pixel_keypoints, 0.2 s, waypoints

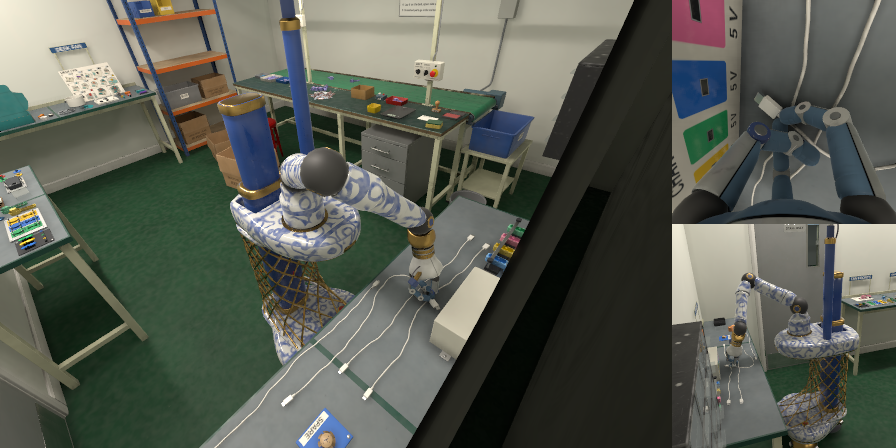R 276 219 889, 22 91 36, -42 -24 88, 12, tips 0 29 102, 7 -1 135, -7 -1 135. Base. Camera 759, -7 -77 -63

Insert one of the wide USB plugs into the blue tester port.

R584546479595603479584594487t500500501i485497490m515498490 B500500500
